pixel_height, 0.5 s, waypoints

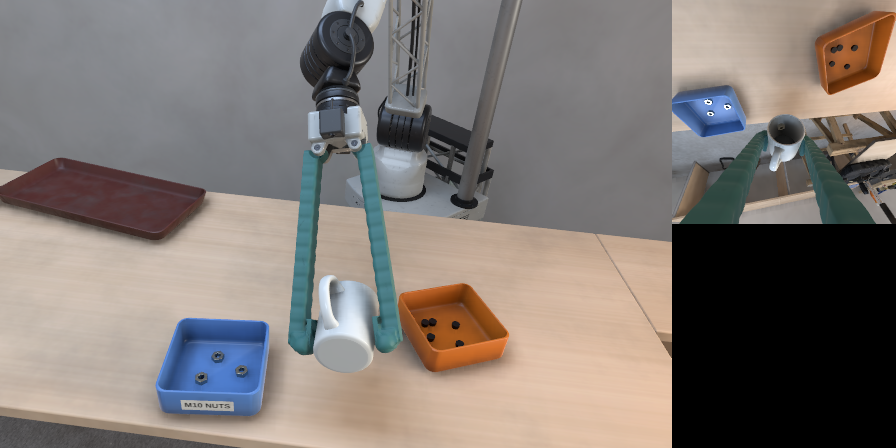R 43 467 462, 8 68 -73, 96 -25 -13, 80. Camera 602, 4 54 84, 100 -7 0

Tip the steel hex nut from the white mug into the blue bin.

R318341135500474533491
